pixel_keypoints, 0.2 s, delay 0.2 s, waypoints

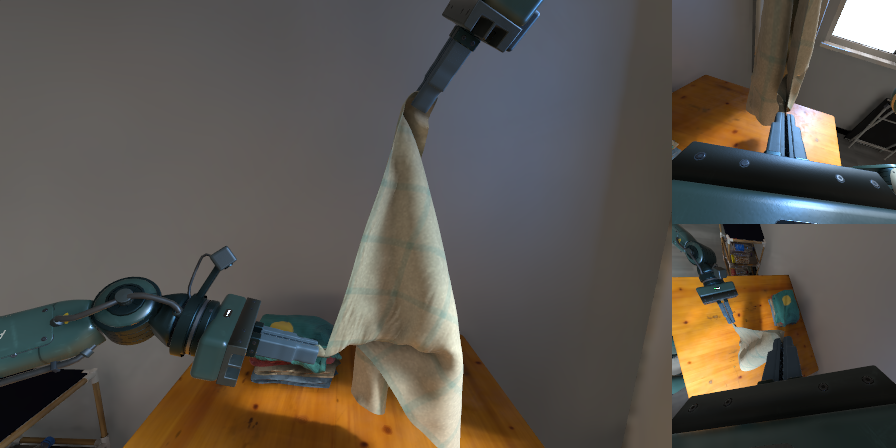R 105 -150 332, -43 65 63, 12 -65 75, 2. L -36 161 354, 94 30 18, 13 18 -98, 2. Base. Head 0 10. Camera 1264, 0 -98 -18

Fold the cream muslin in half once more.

R666134500586313496584303506 L378658504474700496472681508 B500500500
